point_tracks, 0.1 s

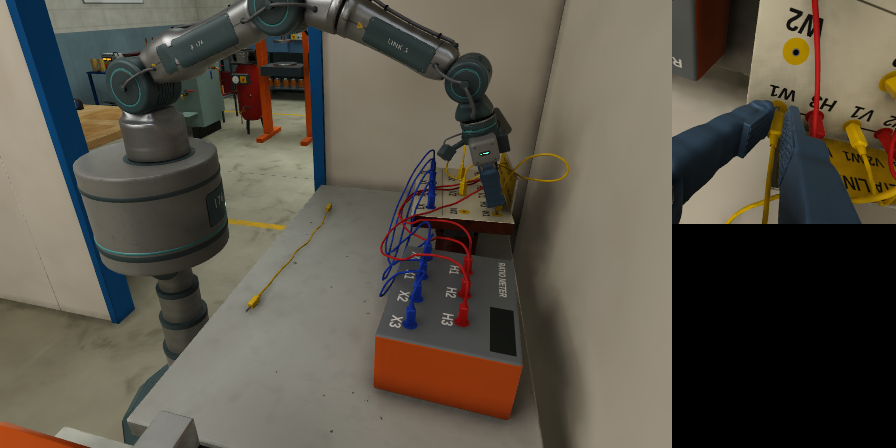R 320 -50 853, 34 85 41, 22 -50 84, 11. Base. Camera 532, -2 -89 -46
0: (481.9, 143.5, 0.804)
1: (494.4, 201.9, 0.840)
2: (492.9, 194.9, 0.866)
base: (0.000, 0.000, 0.000)

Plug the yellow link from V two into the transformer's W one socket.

0: (481.9, 144.5, 0.805)
1: (493.7, 201.4, 0.847)
2: (492.7, 197.0, 0.863)
